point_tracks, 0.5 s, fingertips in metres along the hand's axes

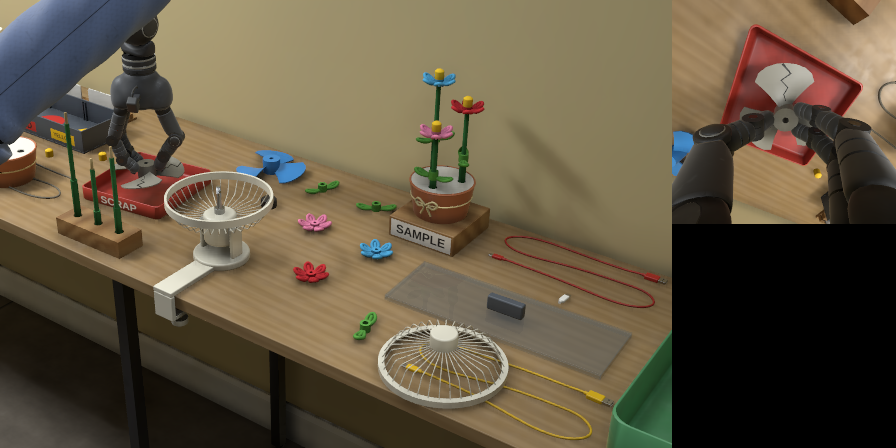R -352 -119 1926, -2 87 48, -100 -6 7, 22, tips 0 -24 176, 15 21 178, -15 21 178. Base. Camera 903, 1 -87 -49
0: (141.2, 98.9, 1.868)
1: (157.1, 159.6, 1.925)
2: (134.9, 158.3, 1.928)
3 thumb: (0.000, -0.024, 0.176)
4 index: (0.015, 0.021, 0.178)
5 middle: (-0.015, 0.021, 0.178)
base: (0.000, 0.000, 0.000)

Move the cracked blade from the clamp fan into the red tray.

0: (142.4, 112.3, 1.880)
1: (154.4, 171.9, 1.937)
2: (140.0, 171.1, 1.939)
3 thumb: (0.000, -0.019, 0.175)
4 index: (0.015, 0.017, 0.177)
5 middle: (-0.015, 0.017, 0.177)
